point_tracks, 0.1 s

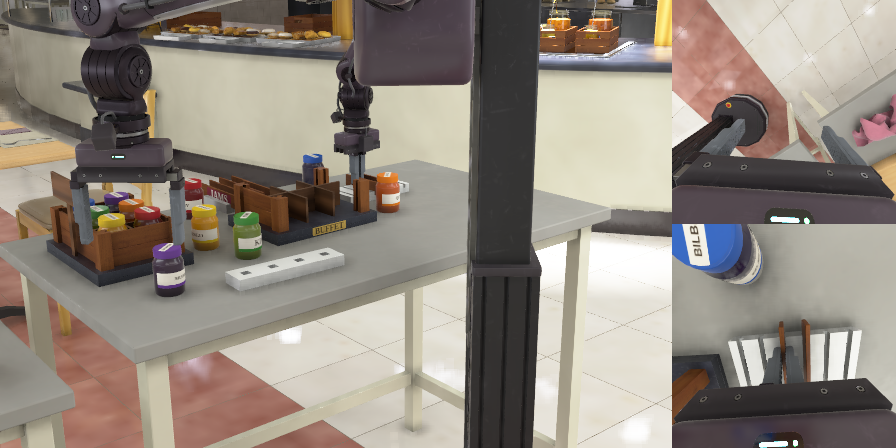R 54 -112 2225, 2 96 29, 77 -20 60, 6. L -260 13 1142, 2 96 29, -99 -1 10, 110. Base. Camera 586, -2 -96 -29
0: (355.8, 130.4, 2.191)
1: (352.6, 178.8, 2.218)
2: (360.4, 177.1, 2.233)
10: (122.6, 140.8, 1.107)
11: (82.2, 232.6, 1.149)
12: (180.9, 233.5, 1.136)
base: (0.000, 0.000, 0.000)

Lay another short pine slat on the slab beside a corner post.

0: (355.9, 130.4, 2.190)
1: (353.6, 178.6, 2.219)
2: (359.7, 177.2, 2.231)
10: (122.5, 140.8, 1.107)
11: (82.1, 232.5, 1.149)
12: (180.9, 233.5, 1.136)
